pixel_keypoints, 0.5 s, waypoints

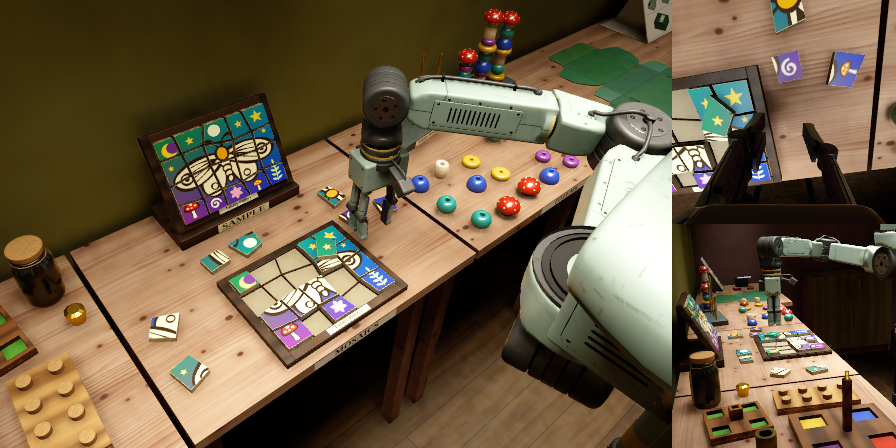R 65 -8 982, -3 73 69, 86 -33 38, 46. Base. Camera 1418, 3 -73 -69

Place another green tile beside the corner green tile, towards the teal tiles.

R490429465470512478508509459 B500500500
